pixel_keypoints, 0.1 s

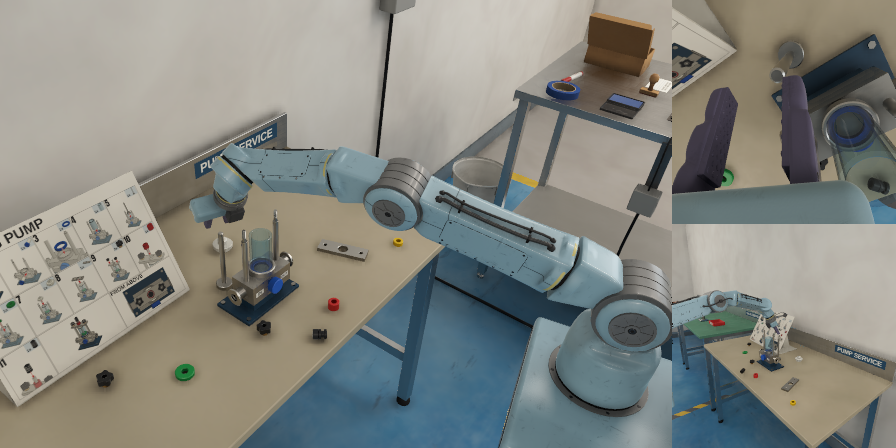R -242 -13 1302, -29 47 84, 85 -27 45, 32. Base. Camera 1752, 5 -80 -59

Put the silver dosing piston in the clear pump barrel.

R396448501377496501399486501 B500500500
